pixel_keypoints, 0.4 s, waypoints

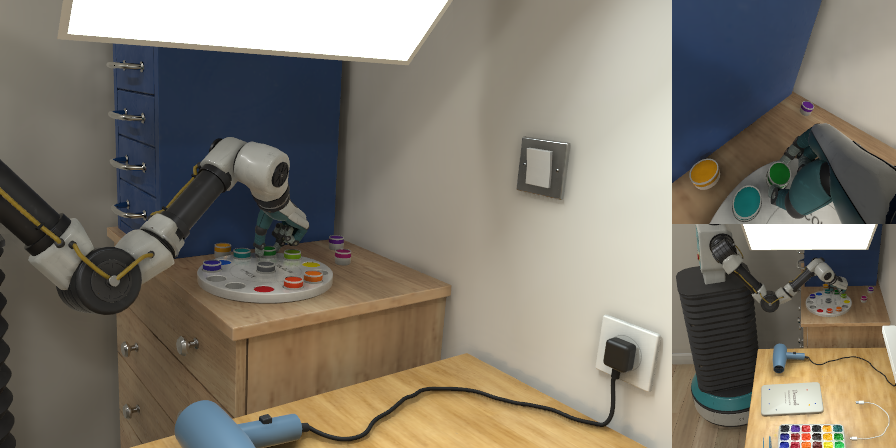R -128 46 1252, -33 83 44, 64 -15 75, 17, tips 15 25 124, 15 68 125, 6 45 63, -10 43 56, -22 41 51. Base. Camera 377, 5 -97 -23

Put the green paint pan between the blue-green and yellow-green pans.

R451455500425537498440531502t500497500i500503500m500500500r500499500l501500500 B500500500
